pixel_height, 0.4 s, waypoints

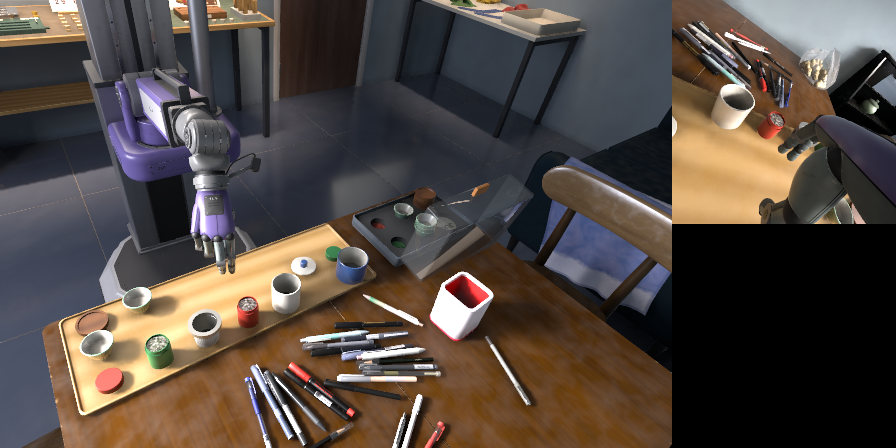R -159 598 588, 1 100 1, 23 1 -97, 57, tips 15 11 122, 24 83 123, 6 83 123, -9 31 78, -18 32 71. Base. Camera 682, 7 64 76, 99 -10 0

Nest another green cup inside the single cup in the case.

R142278078499496500501t500500500i500500500m500500500r500500499l501500501 B500500500
